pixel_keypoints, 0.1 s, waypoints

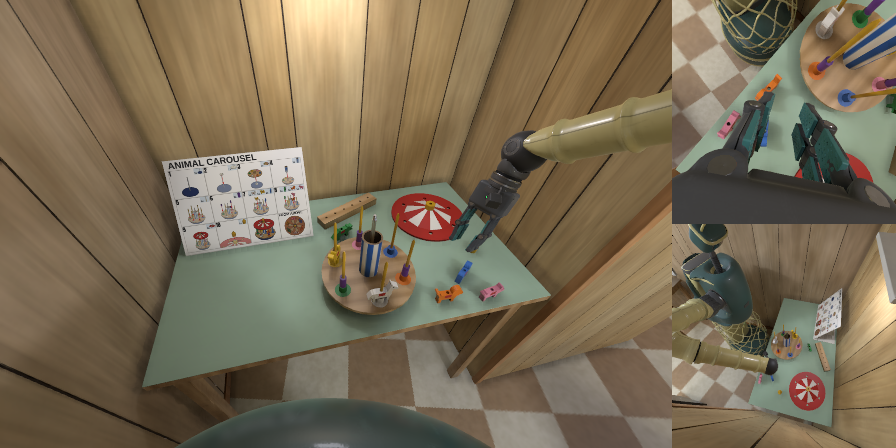R 330 37 679, -32 83 46, -60 -55 58, 36. Base. Head 3 43. Camera 674, 0 -73 -68

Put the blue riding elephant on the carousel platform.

R659484600645548597626531590 B500500500 E500500
